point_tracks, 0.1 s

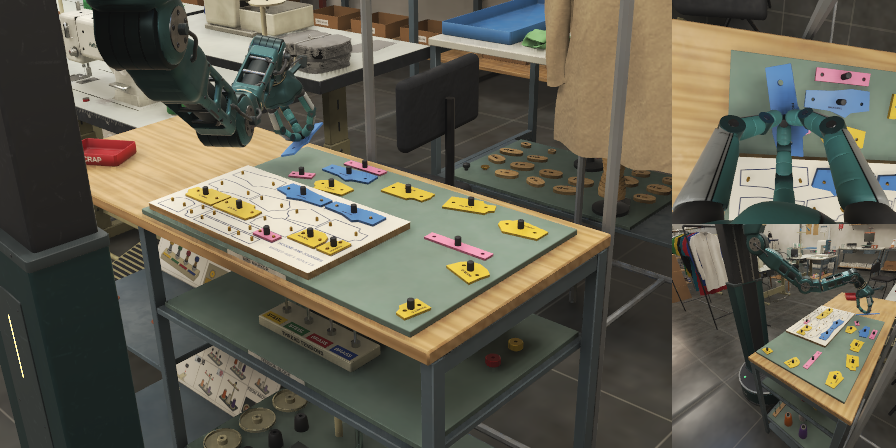R -79 -199 1930, 35 71 60, 39 48 -79, 7, tips 0 -12 151, 10 6 152, -10 6 152. Base. Camera 725, -5 -91 -42
0: (276.7, 85.9, 1.858)
1: (296.4, 128.3, 1.941)
2: (300.8, 133.2, 1.920)
3: (0.000, -0.012, 0.151)
4: (0.010, 0.006, 0.152)
5: (-0.010, 0.006, 0.152)
base: (0.000, 0.000, 0.000)

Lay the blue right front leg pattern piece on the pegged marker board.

0: (271.0, 90.9, 1.849)
1: (301.6, 131.1, 1.920)
2: (306.9, 131.6, 1.904)
3: (0.000, 0.000, 0.145)
4: (-0.006, -0.004, 0.141)
5: (0.006, -0.004, 0.141)
